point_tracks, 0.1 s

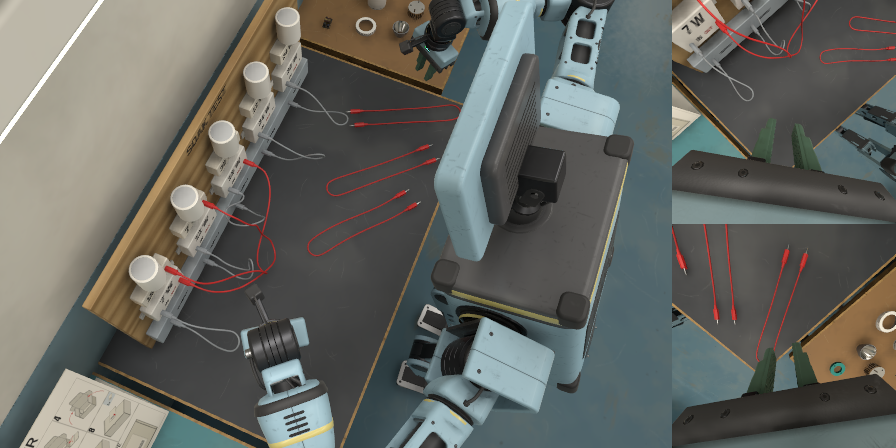R 221 -383 1511, -10 34 93, -59 -77 22, 24. L -115 204 1151, -9 7 99, 98 -20 10, 24. Base. Camera 1446, 1 -36 -93
0: (435.8, 39.7, 1.399)
1: (429.0, 76.0, 1.506)
2: (418.0, 63.4, 1.516)
10: (274.0, 337.5, 1.032)
11: (286.1, 327.5, 1.153)
12: (263.4, 332.4, 1.149)
base: (0.000, 0.000, 0.000)

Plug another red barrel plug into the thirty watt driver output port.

0: (427.0, 40.5, 1.400)
1: (418.5, 76.2, 1.509)
2: (408.1, 62.9, 1.517)
10: (273.9, 337.5, 1.032)
11: (286.0, 327.5, 1.154)
12: (263.3, 332.4, 1.149)
